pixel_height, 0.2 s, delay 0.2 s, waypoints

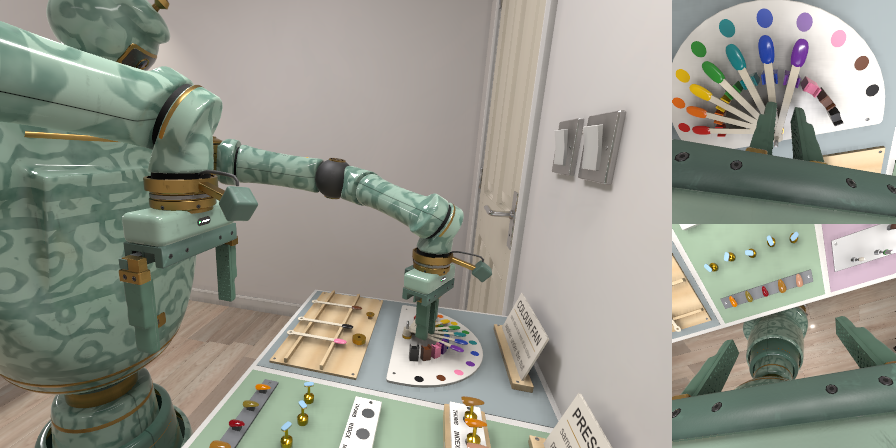R -157 187 353, 0 100 0, -34 0 -94, 110. L 173 334 578, -1 100 0, -66 -1 -75, 18. Base. Camera 366, 0 23 97, 100 -2 0

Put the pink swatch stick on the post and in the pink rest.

R192310180 L401315059500500500500 B500500500
